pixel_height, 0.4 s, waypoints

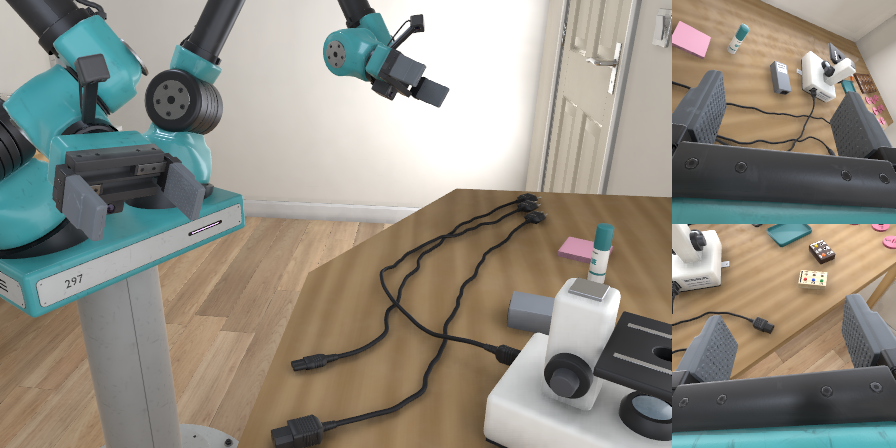R -183 195 516, 69 34 -65, -65 -12 -75, 94. L 157 160 1013, 70 23 -68, -53 -47 -70, 94. Camera 441, 0 38 92, 100 0 0

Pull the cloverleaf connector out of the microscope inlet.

R253214223510498508500 L426084281
